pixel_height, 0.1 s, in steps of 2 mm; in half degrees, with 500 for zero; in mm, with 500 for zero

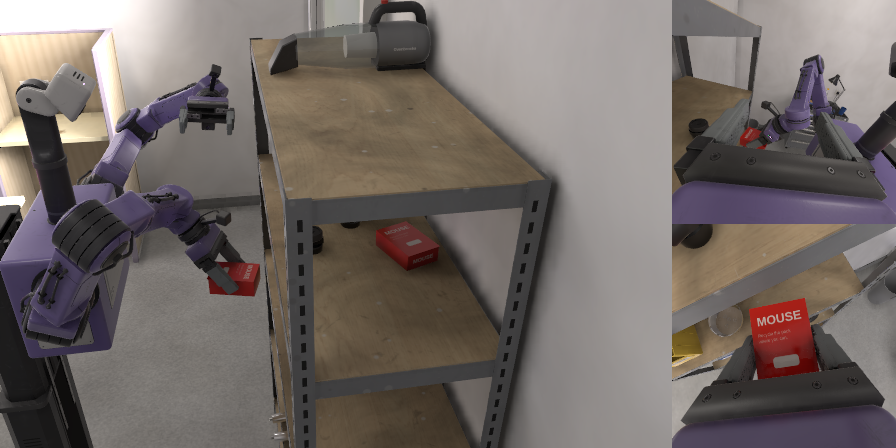R -220 760 1088, 58 81 -6, -9 0 -100, 74. L -294 486 1288, 13 7 -99, -99 -9 -13, 94. Camera 1884, 0 50 87, 100 0 0

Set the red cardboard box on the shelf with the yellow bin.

R241299525500493501497 L205126699
